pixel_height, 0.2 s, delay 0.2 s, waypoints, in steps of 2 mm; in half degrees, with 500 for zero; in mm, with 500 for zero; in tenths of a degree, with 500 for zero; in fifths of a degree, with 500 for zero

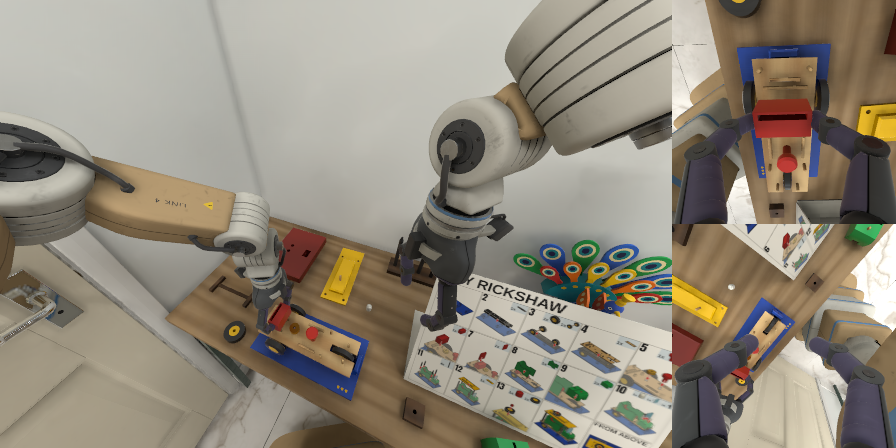R 121 304 181, -1 100 0, 20 0 -98, 50, tips 0 -33 146, 0 33 147. L -138 521 267, 0 100 0, 39 0 92, 47, tips 0 31 146, 0 -32 146. Base. Head -7 41. Camera 1400, 0 66 75, 100 0 0

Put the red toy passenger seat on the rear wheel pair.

R415296548500500500499t500500500i500500500 L279314436500499499486t500465485i500551473 B500500500
